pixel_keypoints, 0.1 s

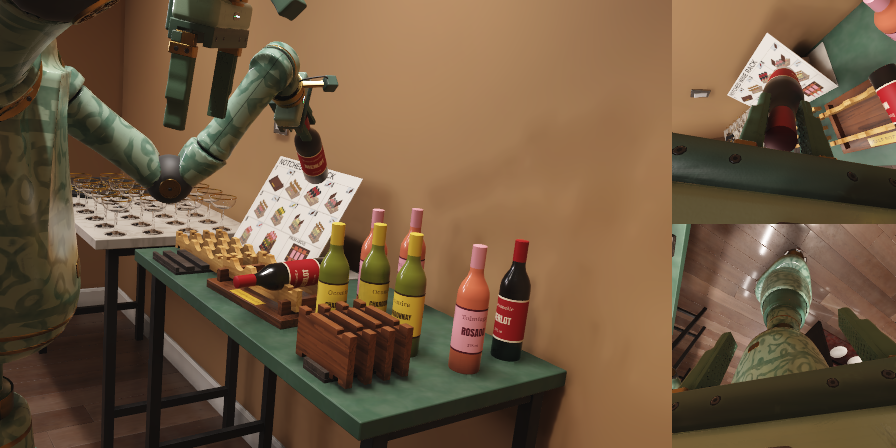R -149 -122 742, -22 93 28, -19 25 -95, 110. L -59 -199 1425, 25 41 88, -18 91 -37, 29. Base. Camera 495, 9 -98 -20

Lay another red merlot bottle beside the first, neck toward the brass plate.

R380162500383324500337340500 L440329497461371506463358496 B500500500
